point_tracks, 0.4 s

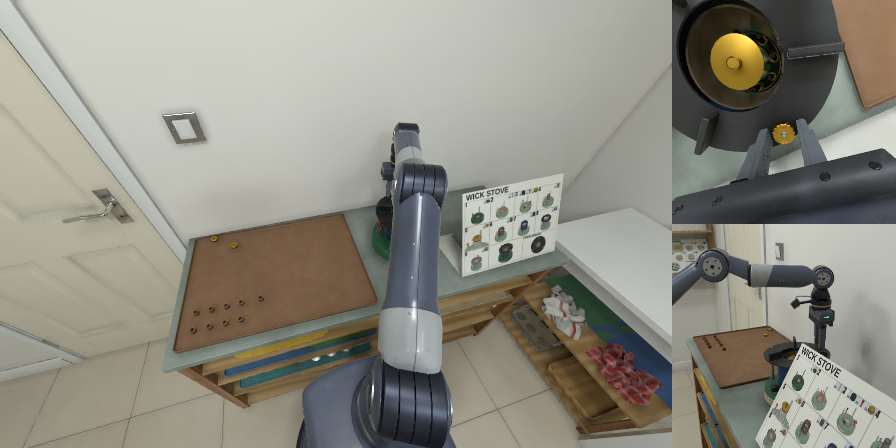R 216 -117 903, 0 71 70, -100 4 -4, 33. Base. Head -16 45. Camera 747, 0 -70 -71
0: (398.6, 163.6, 0.818)
1: (399.6, 191.6, 0.904)
2: (385.7, 192.2, 0.902)
base: (0.000, 0.000, 0.000)
head: (-0.274, 0.790)

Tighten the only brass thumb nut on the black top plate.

0: (398.6, 163.5, 0.818)
1: (397.1, 188.4, 0.918)
2: (388.1, 195.4, 0.887)
